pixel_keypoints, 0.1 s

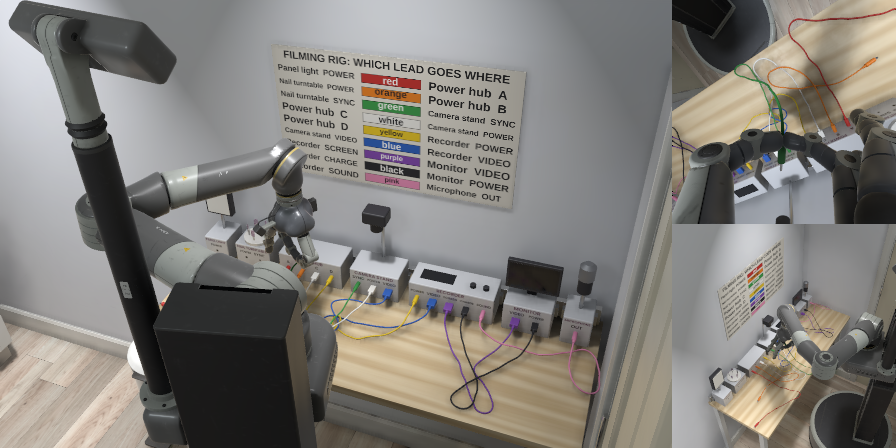R -90 87 1715, 8 80 59, -57 -45 69, 0, tips 0 -13 158, 30 95 176, 0 8 161, -30 107 171. Base. Camera 1312, -6 -81 -59

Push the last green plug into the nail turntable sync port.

R440490528448551528443546527t500509494i500500500m500485490r500500499 B500500500
